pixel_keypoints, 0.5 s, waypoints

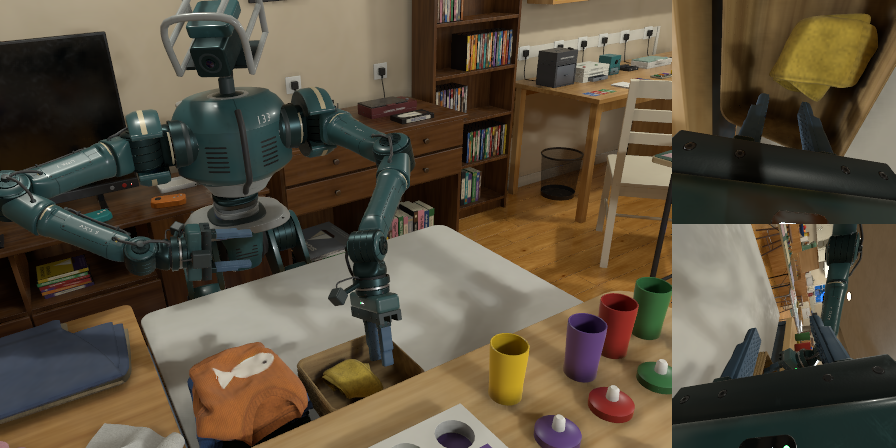R -191 52 1183, 94 -6 32, 7 -92 -38, 60. L 84 248 1053, 13 99 5, -43 1 90, 36. Base. Camera 1496, -6 -90 -42

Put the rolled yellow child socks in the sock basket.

R351542500409560500409510500 L542563481539651491554662491 B500500500
